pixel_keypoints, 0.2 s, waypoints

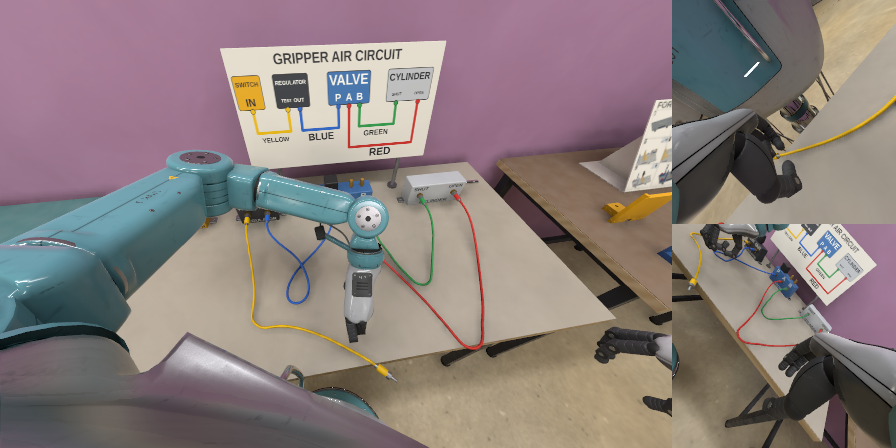R 445 233 339, 0 66 76, -37 -70 61, 47, tips 15 16 124, 21 78 125, 4 78 125. L 34 192 461, -1 67 75, 3 -75 67, 11, tips 18 -29 106, 18 -65 107, 7 -44 74. Base. Head 21 49. Camera 1406, 0 -66 -75

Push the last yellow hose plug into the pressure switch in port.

R879706500820769497765691504t500499500i500500500m500500500 L540632434532656443531675452t500501501i500500500m500501499 B500500500 E499500
